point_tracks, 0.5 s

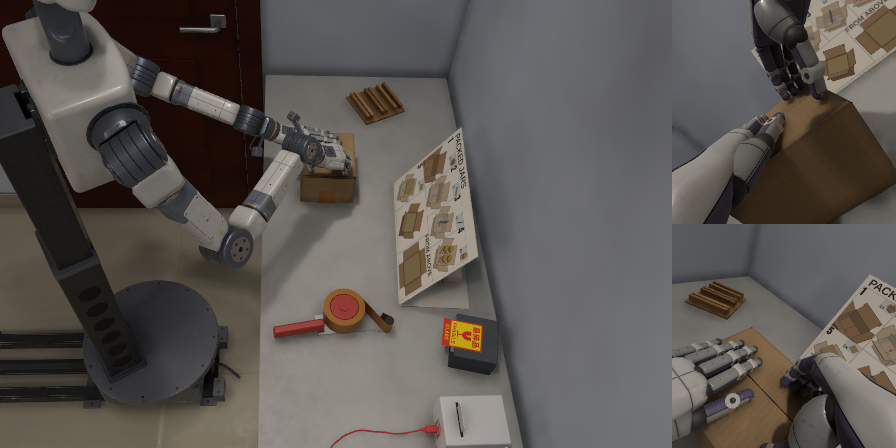R -28 -165 1848, -15 35 92, 93 -27 26, 70, tips 15 4 124, 21 89 126, 4 90 125, -12 91 121, -27 90 109. L -86 -194 1951, 31 54 78, -95 20 24, 32, tips 55 -104 74, 27 -145 94, 4 -156 99, -18 -147 95, -40 -122 86. Base. Camera 1550, 7 -58 -81
0: (331.4, 144.9, 1.737)
1: (310.2, 168.6, 1.836)
2: (339.7, 160.7, 1.860)
3: (0.015, 0.004, 0.124)
4: (0.021, 0.089, 0.126)
5: (0.004, 0.090, 0.125)
6: (-0.012, 0.091, 0.121)
7: (-0.027, 0.090, 0.109)
10: (291.9, 132.2, 1.857)
11: (298.2, 160.1, 1.958)
12: (314.5, 156.3, 1.945)
13: (0.055, -0.104, 0.074)
14: (0.027, -0.145, 0.094)
15: (0.004, -0.156, 0.099)
16: (-0.018, -0.147, 0.095)
17: (-0.040, -0.122, 0.086)
base: (0.000, 0.000, 0.000)

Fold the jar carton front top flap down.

0: (332.6, 142.2, 1.721)
1: (314.8, 164.9, 1.823)
2: (337.1, 159.1, 1.840)
3: (0.015, 0.016, 0.124)
4: (0.021, 0.079, 0.126)
5: (0.004, 0.078, 0.125)
6: (-0.012, 0.078, 0.121)
7: (-0.027, 0.080, 0.109)
10: (293.0, 133.7, 1.864)
11: (299.9, 161.2, 1.963)
12: (311.7, 158.8, 1.955)
14: (0.027, -0.142, 0.098)
15: (0.004, -0.149, 0.107)
16: (-0.018, -0.143, 0.100)
17: (-0.040, -0.123, 0.084)
